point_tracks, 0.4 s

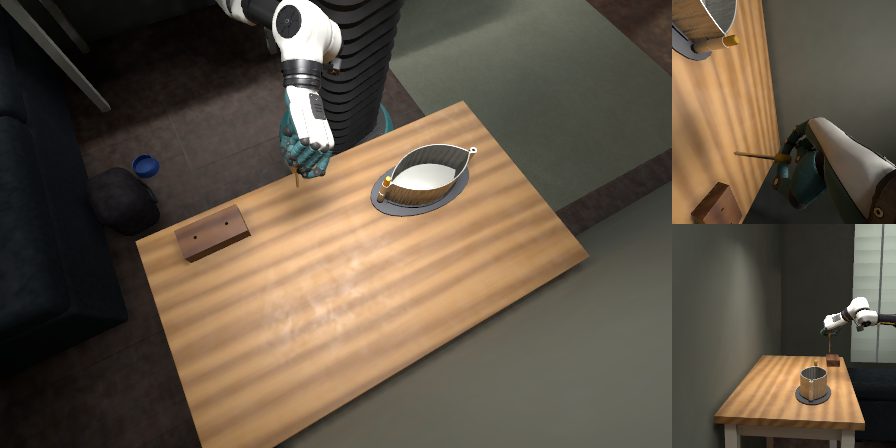R -78 -94 575, -53 70 48, 68 69 -25, 2, tips 18 34 106, 20 57 108, 7 45 63, -10 43 56, -22 42 51. Base. Camera 693, 3 -36 -93
0: (326.4, 112.3, 0.517)
1: (287.6, 166.2, 0.578)
2: (295.5, 174.2, 0.572)
3: (0.018, 0.034, 0.106)
4: (0.020, 0.057, 0.108)
5: (0.007, 0.045, 0.063)
6: (-0.010, 0.043, 0.056)
7: (-0.022, 0.042, 0.051)
base: (0.000, 0.000, 0.000)

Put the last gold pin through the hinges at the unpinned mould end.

0: (370.9, 87.4, 0.518)
1: (337.2, 152.1, 0.575)
2: (346.8, 157.3, 0.571)
3: (0.019, 0.043, 0.102)
4: (0.021, 0.049, 0.103)
7: (-0.021, 0.041, 0.051)
